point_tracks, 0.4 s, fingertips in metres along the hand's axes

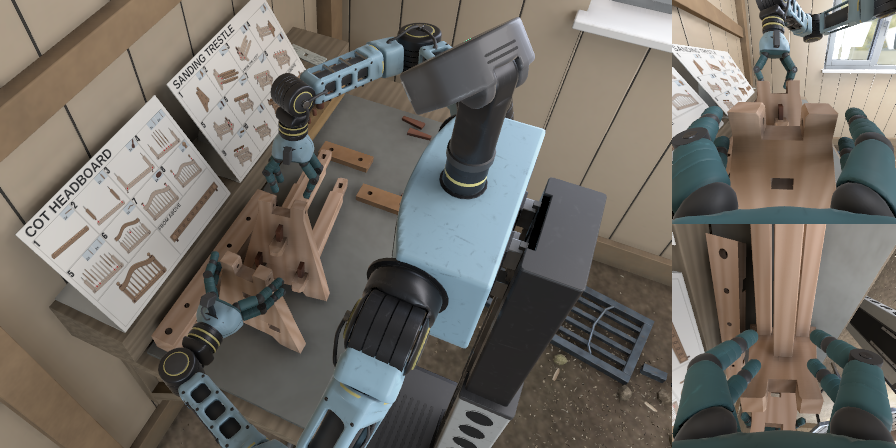R -93 -85 1257, -5 74 67, 98 18 -13, 53, tips 19 -35 131, 19 35 131, -19 35 131, -19 -35 131. L -173 98 1118, 42 -72 55, 91 34 -26, 112, tips 18 71 128, 19 -71 128, -19 -71 128, -19 71 128. Base. Camera 1201, 0 -60 -80
0: (292.2, 137.9, 1.176)
1: (276.1, 181.3, 1.261)
2: (308.6, 187.0, 1.252)
3 thumb: (0.019, -0.035, 0.131)
4 index: (0.019, 0.035, 0.131)
5 middle: (-0.019, 0.035, 0.131)
6 ring: (-0.019, -0.035, 0.131)
10: (212.7, 324.1, 1.053)
11: (275.8, 285.9, 1.101)
12: (217.2, 261.5, 1.135)
13 thumb: (0.018, 0.071, 0.128)
14 index: (0.019, -0.071, 0.128)
15 middle: (-0.019, -0.071, 0.128)
16 ring: (-0.019, 0.071, 0.128)
base: (0.000, 0.000, 0.000)

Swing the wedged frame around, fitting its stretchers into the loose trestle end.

0: (294.9, 152.2, 1.209)
1: (279.3, 192.9, 1.296)
2: (310.5, 199.7, 1.283)
3 thumb: (0.019, -0.036, 0.131)
5 middle: (-0.019, 0.036, 0.131)
10: (212.7, 324.2, 1.053)
11: (275.7, 285.9, 1.101)
12: (217.3, 261.7, 1.135)
15 middle: (-0.019, -0.072, 0.128)
